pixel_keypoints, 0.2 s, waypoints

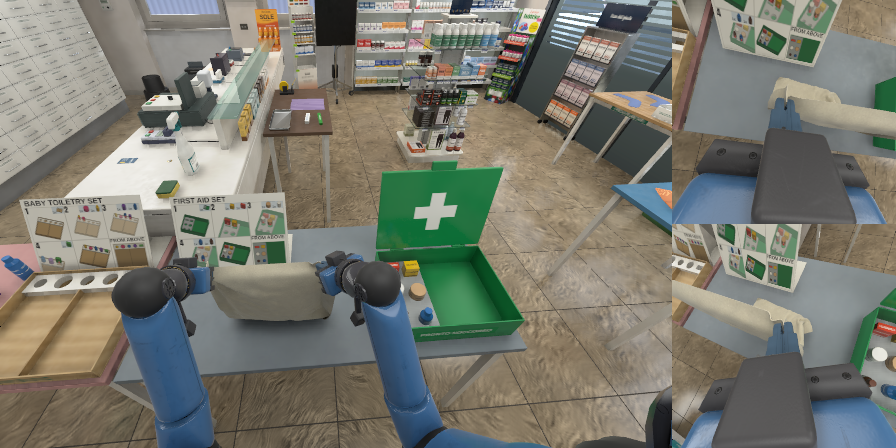R -31 107 651, -45 3 89, 82 -38 43, 3. L -305 121 634, -6 8 100, 100 -5 6, 2. Base. Camera 1649, 0 -73 -68

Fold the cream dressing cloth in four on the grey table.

R515536511482537497492528505 L344552500373543500367543501 B500500500
